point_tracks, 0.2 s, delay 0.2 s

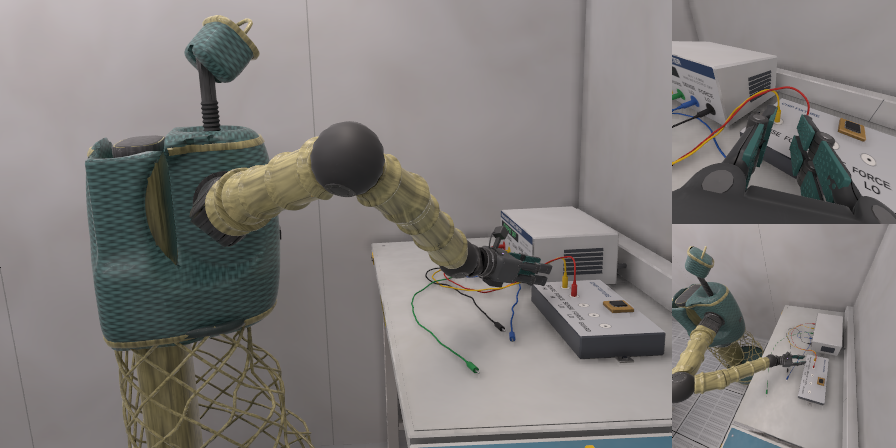R 464 108 1467, 88 15 45, 38 36 -85, 30. Base. Camera 1441, -5 -97 -24
0: (495.5, 263.2, 1.413)
1: (528.1, 265.1, 1.488)
2: (542.0, 274.2, 1.446)
base: (0.000, 0.000, 0.000)

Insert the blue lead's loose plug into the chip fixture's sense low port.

0: (502.7, 250.9, 1.380)
1: (518.2, 257.7, 1.483)
2: (535.2, 267.7, 1.449)
